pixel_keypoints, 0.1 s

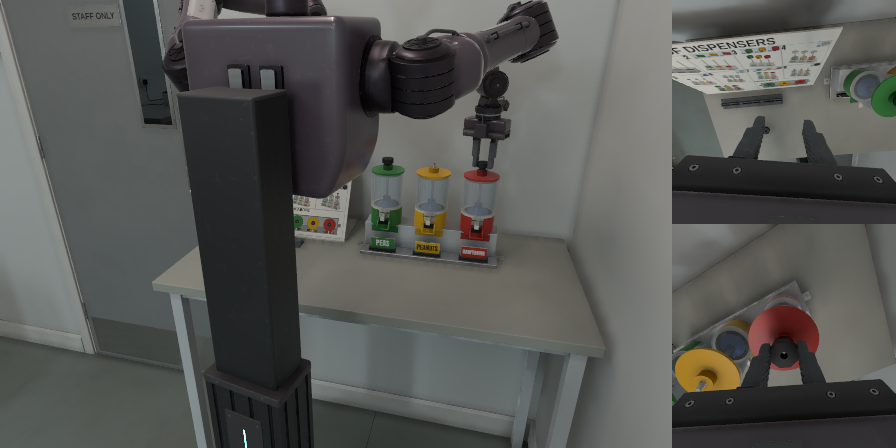R 399 -165 1257, 2 92 39, 79 23 -57, 31. L -77 -333 1366, 2 92 39, 90 16 -41, 45. Base. Camera 1491, -2 -92 -39

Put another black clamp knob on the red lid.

R650342500643407495648410505 L471267500483331500464329500 B500500500
